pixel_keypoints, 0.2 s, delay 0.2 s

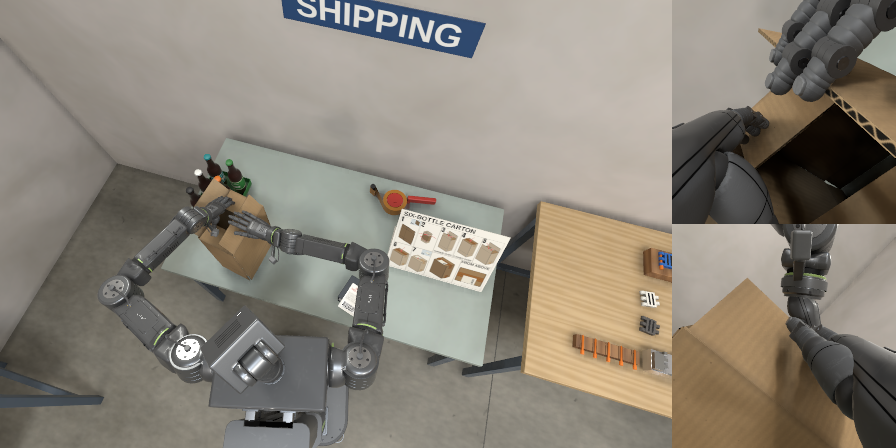R -312 34 1404, -48 13 87, -76 -56 -34, 26, tips 47 87 63, 22 121 80, 3 129 85, -15 122 80, -33 103 71. L -416 -17 1441, 0 40 92, -41 83 -37, 81, tips 13 32 88, 17 -110 90, 4 -111 90, -11 -111 88, -26 -105 69. Base. Camera 2370, 0 -40 -91

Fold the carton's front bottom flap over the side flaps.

R413503522414518521407513529i500491509m500497503r501496505 L378471503380510503394476503t500499501i501500499m501503503r500500500l500499500 B500500500
